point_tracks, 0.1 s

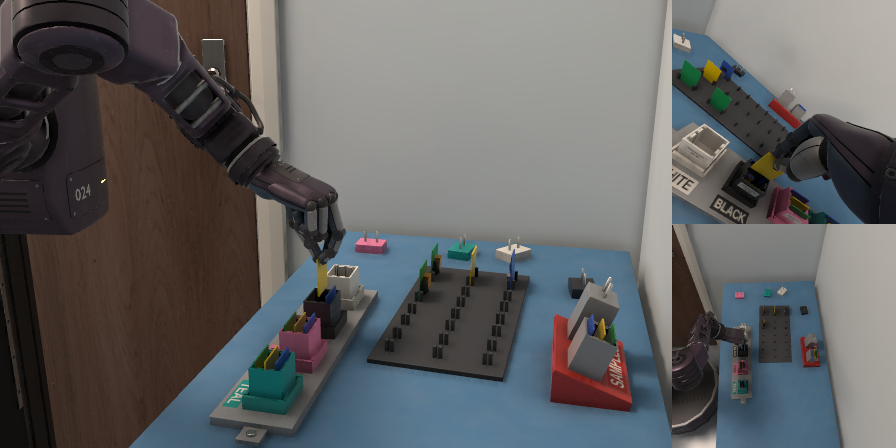R -18 34 890, 18 95 24, 93 -9 -35, 0, tips 12 36 104, 20 43 105, 5 44 105, -8 35 48, -18 34 43. Base. Camera 400, -2 -96 -29
0: (299.5, 151.6, 0.861)
1: (311.6, 252.6, 0.894)
2: (327.4, 251.3, 0.887)
3: (0.012, 0.036, 0.104)
4: (0.020, 0.043, 0.105)
5: (0.005, 0.044, 0.105)
6: (-0.008, 0.035, 0.048)
7: (-0.018, 0.034, 0.043)
base: (0.000, 0.000, 0.000)

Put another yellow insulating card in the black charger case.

0: (301.0, 154.4, 0.862)
1: (312.0, 255.1, 0.895)
2: (327.6, 254.3, 0.888)
3: (0.019, 0.074, 0.075)
4: (0.014, 0.020, 0.092)
5: (0.003, 0.025, 0.092)
6: (-0.008, 0.035, 0.047)
7: (-0.018, 0.035, 0.043)
